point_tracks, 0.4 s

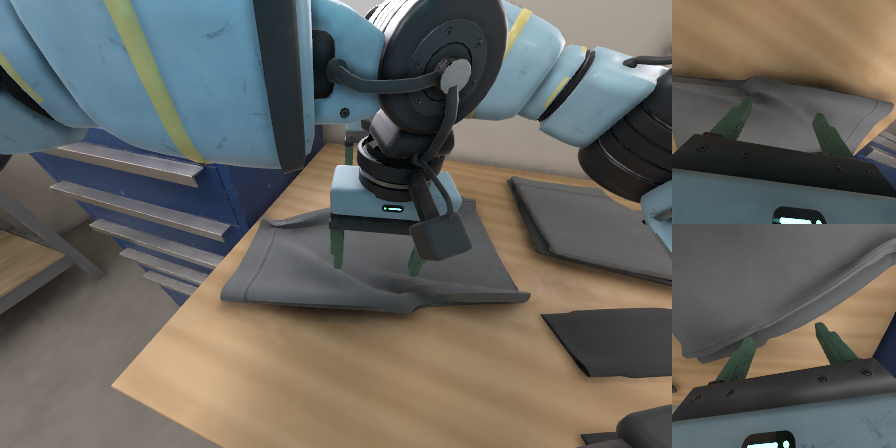R 74 -98 445, 0 72 69, -100 -5 6, 84. L 51 48 287, -1 73 69, -99 -8 7, 85. Base. Head -9 43. Camera 1133, 0 -73 -68
0: (380.4, 108.9, 0.363)
1: (398.6, 174.8, 0.442)
2: (346.1, 172.7, 0.449)
10: (392.5, 179.4, 0.204)
11: (334.1, 256.2, 0.291)
12: (417.0, 264.1, 0.283)
base: (0.000, 0.000, 0.000)
head: (-0.151, 0.751)

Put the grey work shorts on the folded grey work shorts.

0: (376.3, 109.1, 0.366)
1: (395.0, 174.4, 0.446)
2: (343.0, 172.6, 0.451)
10: (395.9, 181.4, 0.203)
11: (336.1, 258.9, 0.288)
12: (419.3, 264.8, 0.283)
head: (-0.149, 0.750)
